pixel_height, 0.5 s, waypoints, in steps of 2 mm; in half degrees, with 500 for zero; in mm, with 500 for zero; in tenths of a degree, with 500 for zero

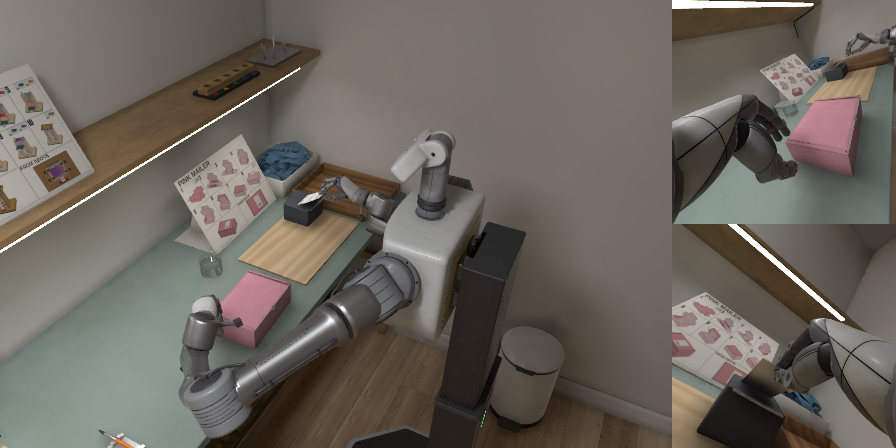R -19 1205 1914, -76 50 40, -45 -86 23, 0, tips 18 45 133, 23 56 136, 7 57 135, -11 51 130. L -299 1196 1220, 12 91 40, 35 34 -87, 41, tips 14 -22 134, 25 -79 135, 6 -80 135, -11 -80 131. Base. Camera 2171, 1 58 82, 100 -2 0

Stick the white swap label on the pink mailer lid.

R322191502500498500500t500515493i499488495m500496498r500500500 L218319487493507503501t500500500i500500500m500500500r500500500 B500500500
